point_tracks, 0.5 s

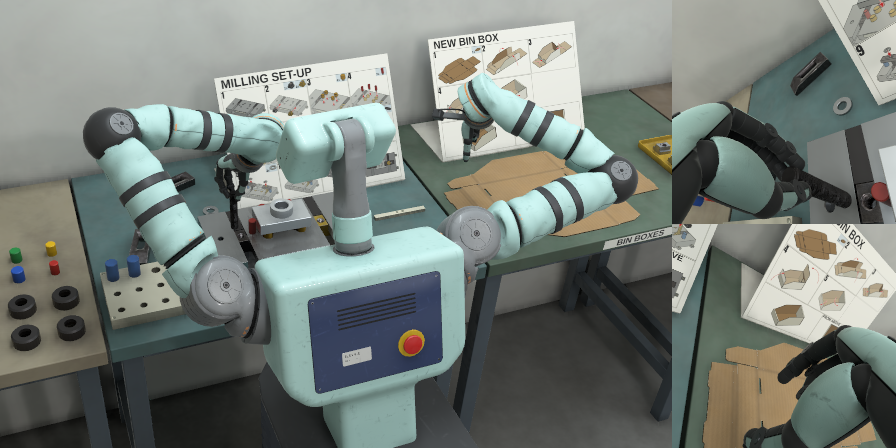R 279 -158 1788, -4 80 60, 26 -57 78, 29, tips 13 11 104, 13 68 105, 5 36 62. L -205 -61 1699, -5 80 60, 77 41 -49, 8, tips 13 -29 104, 20 -49 105, 5 -50 105. Base. Camera 1135, 4 -80 -60
0: (475.4, 97.9, 1.715)
1: (465.6, 154.2, 1.769)
2: (468.8, 142.5, 1.807)
3: (0.013, 0.011, 0.104)
4: (0.013, 0.068, 0.105)
5: (0.005, 0.036, 0.062)
10: (231.1, 141.3, 1.627)
11: (237.7, 195.4, 1.692)
12: (227.9, 189.9, 1.706)
13: (0.013, -0.029, 0.104)
14: (0.020, -0.049, 0.105)
15: (0.005, -0.050, 0.105)
base: (0.000, 0.000, 0.000)

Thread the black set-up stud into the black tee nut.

0: (475.1, 97.9, 1.715)
1: (465.3, 154.2, 1.768)
2: (468.5, 142.4, 1.807)
5: (0.005, 0.037, 0.062)
10: (231.7, 141.3, 1.628)
11: (237.1, 194.5, 1.695)
12: (230.0, 190.6, 1.705)
13: (0.013, -0.041, 0.100)
14: (0.019, -0.044, 0.103)
15: (0.005, -0.043, 0.102)
